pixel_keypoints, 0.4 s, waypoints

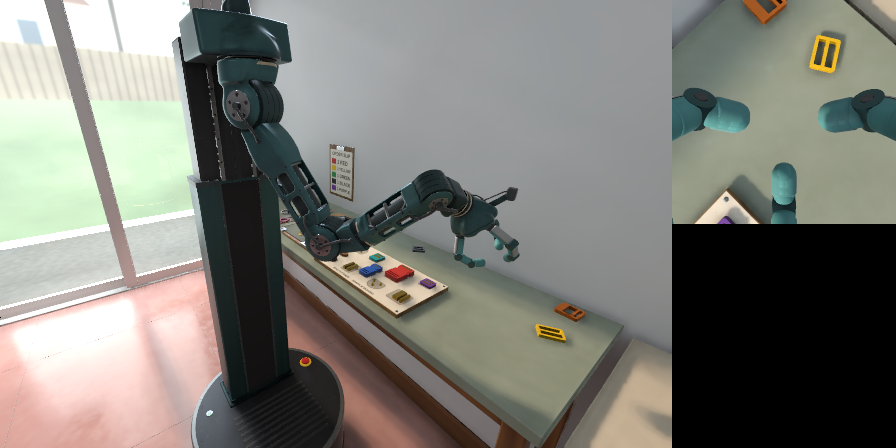R 364 77 685, 59 79 19, -55 56 -62, 50, tips 0 -33 138, 29 17 138, -29 17 138. Base. Camera 463, 0 -93 -36

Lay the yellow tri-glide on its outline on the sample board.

R633486500t500500500i500500500m500500500 B601500501
